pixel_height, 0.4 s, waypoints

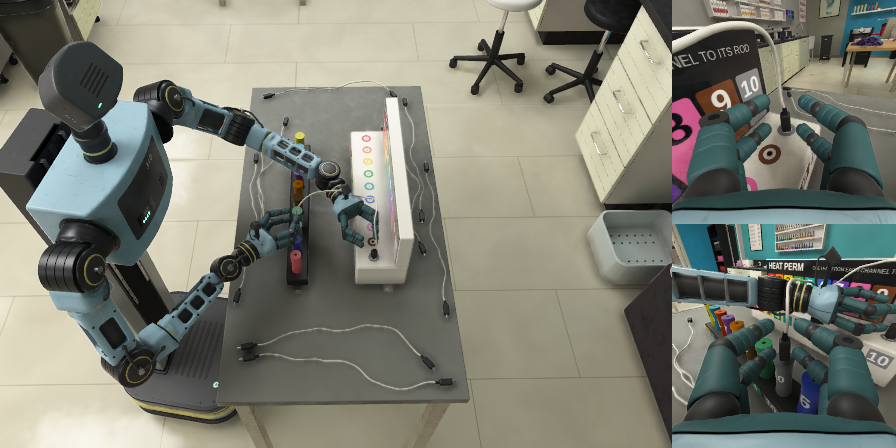R -124 1160 837, 69 5 72, 72 -2 -69, 19, tips 19 -17 131, 19 18 131, -19 17 131, -19 -17 131. L 82 1165 787, 48 8 -87, -87 10 -48, 28, tips 19 22 131, 19 -22 131, -19 -22 131, -19 22 131. Base. Camera 1306, 0 82 58, 100 0 0

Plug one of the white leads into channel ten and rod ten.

R282223154500500500500t500499500i500500500m500500500r500500500 L362225160526501451499t500500500i500500500m500500500r500500500 B500500500
